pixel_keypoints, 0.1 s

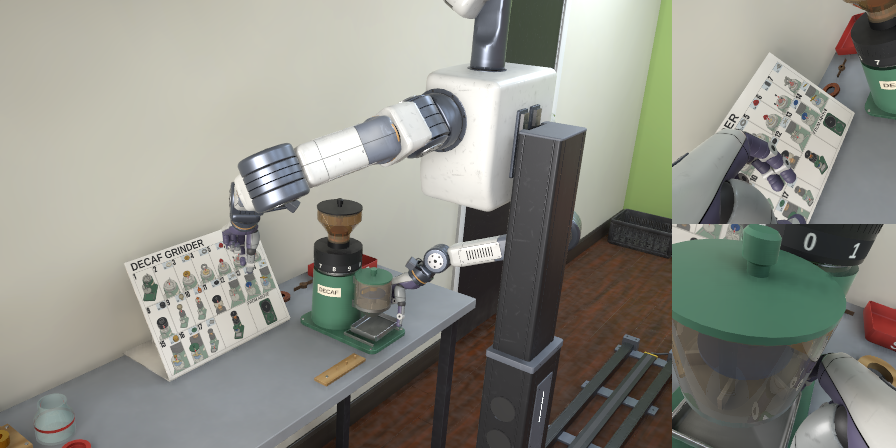R 133 252 1926, -26 96 5, -77 -24 59, 85, tips 15 -2 125, 23 98 126, 6 98 125, -10 43 56, -22 42 51. L -203 92 1625, -3 93 35, 27 35 -90, 29, tips 15 -24 124, 24 -69 125, 6 -69 125, -10 -40 66, -22 -39 60. Base. Camera 961, 3 -93 -36

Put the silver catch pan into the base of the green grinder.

R559573501561644503534629498t501521502i500489502m499488500r500500500l501500500 L411485500414565498410551502t500500500i500499500m500500500r500500500l500500500
